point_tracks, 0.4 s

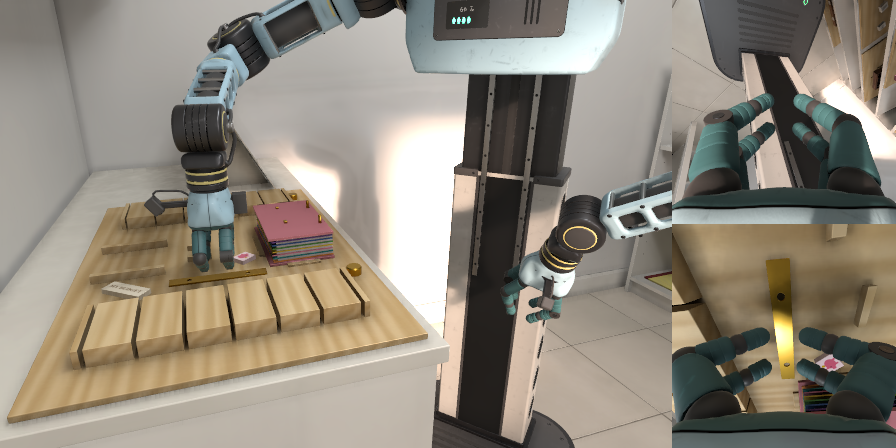R -184 72 734, 2 94 35, -19 -34 92, 24, tips 19 -20 108, 19 21 108, -19 20 108, -19 -20 108. L 344 149 863, -11 68 73, -91 -37 20, 19, tips 19 18 131, 19 -18 131, -19 -18 131, -19 18 131. Base. Camera 1140, -2 -94 -34
0: (208.5, 195.6, 0.693)
1: (216.9, 275.3, 0.714)
2: (218.1, 263.2, 0.755)
3: (0.019, -0.020, 0.108)
4: (0.019, 0.021, 0.108)
5: (-0.019, 0.020, 0.108)
6: (-0.019, -0.020, 0.108)
10: (551.4, 264.1, 0.776)
11: (511.6, 299.8, 0.867)
12: (532.8, 308.4, 0.859)
13: (0.019, 0.018, 0.131)
14: (0.019, -0.018, 0.131)
15: (-0.019, -0.018, 0.131)
16: (-0.019, 0.018, 0.131)
base: (0.000, 0.000, 0.000)

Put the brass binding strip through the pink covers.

0: (210.1, 198.1, 0.697)
1: (218.7, 277.3, 0.718)
2: (217.8, 265.2, 0.759)
3: (0.018, -0.021, 0.109)
4: (0.019, 0.021, 0.109)
5: (-0.019, 0.021, 0.108)
6: (-0.019, -0.021, 0.108)
10: (551.5, 264.2, 0.776)
11: (511.6, 299.9, 0.867)
12: (533.1, 308.6, 0.859)
14: (0.019, -0.018, 0.130)
15: (-0.019, -0.018, 0.130)
16: (-0.019, 0.018, 0.130)
